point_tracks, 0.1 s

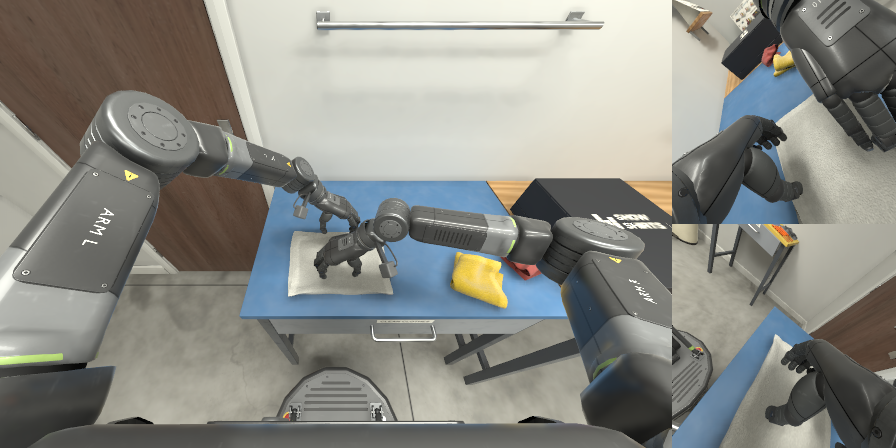R 9 130 592, 0 66 75, -100 0 0, 66, tips 14 6 124, 21 88 126, 4 87 125, -12 88 121, -27 90 109. L 7 20 686, 0 66 75, -100 1 0, 67, tips 15 -6 124, 21 -87 125, 4 -88 125, -13 -88 121, -27 -87 110. Base. Head 0 48. Camera 772, 0 -66 -75
0: (339.2, 246.0, 0.501)
1: (354.8, 272.3, 0.592)
2: (322.1, 272.3, 0.591)
3: (0.014, 0.006, 0.124)
4: (0.021, 0.088, 0.126)
5: (0.004, 0.087, 0.125)
6: (-0.012, 0.088, 0.121)
7: (-0.027, 0.090, 0.109)
10: (337.3, 200.9, 0.595)
11: (323.1, 229.6, 0.686)
12: (351.3, 229.4, 0.686)
13: (0.015, -0.006, 0.124)
14: (0.021, -0.087, 0.125)
15: (0.004, -0.088, 0.125)
16: (-0.013, -0.088, 0.121)
17: (-0.027, -0.087, 0.110)
base: (0.000, 0.000, 0.000)
head: (-0.002, 0.838)

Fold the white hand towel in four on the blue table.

0: (339.0, 244.3, 0.507)
1: (354.5, 270.9, 0.597)
2: (322.0, 270.9, 0.597)
3: (0.015, 0.006, 0.124)
4: (0.021, 0.087, 0.125)
7: (-0.027, 0.089, 0.109)
10: (337.3, 200.4, 0.602)
11: (323.2, 229.1, 0.692)
12: (351.1, 229.0, 0.692)
14: (0.021, -0.088, 0.125)
17: (-0.027, -0.090, 0.109)
base: (-0.001, 0.000, 0.000)
